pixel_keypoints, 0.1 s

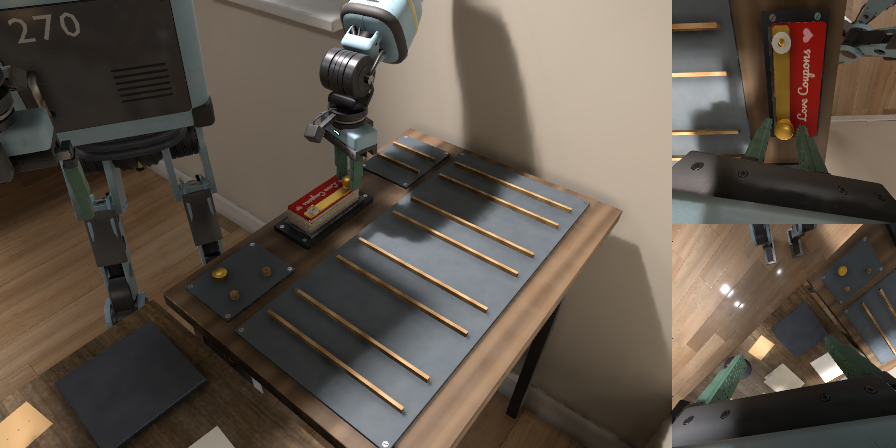R -352 -7 596, 2 77 64, 95 -22 24, 110. L 24 -87 977, 2 77 64, -56 -52 64, 34. Base. Camera 627, -2 -77 -64

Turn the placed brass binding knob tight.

L511347499504420500520440500 B500500500
